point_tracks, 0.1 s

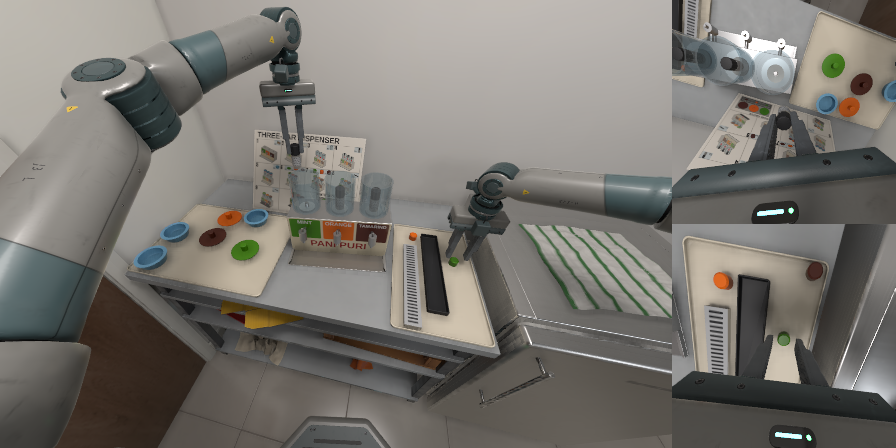R 374 93 688, 0 74 67, 98 13 -15, 41. L -119 -219 648, 0 74 67, -97 15 -17, 25. Base. Head 2 42. Camera 582, 0 -74 -67
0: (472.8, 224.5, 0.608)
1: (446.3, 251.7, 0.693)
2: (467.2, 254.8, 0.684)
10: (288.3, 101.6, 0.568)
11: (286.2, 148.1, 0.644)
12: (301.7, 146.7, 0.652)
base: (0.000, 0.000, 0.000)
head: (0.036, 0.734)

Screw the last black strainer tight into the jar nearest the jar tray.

0: (472.7, 224.5, 0.608)
1: (446.3, 251.7, 0.693)
2: (467.2, 254.7, 0.684)
10: (289.0, 96.5, 0.554)
11: (288.0, 145.2, 0.628)
12: (301.2, 142.8, 0.640)
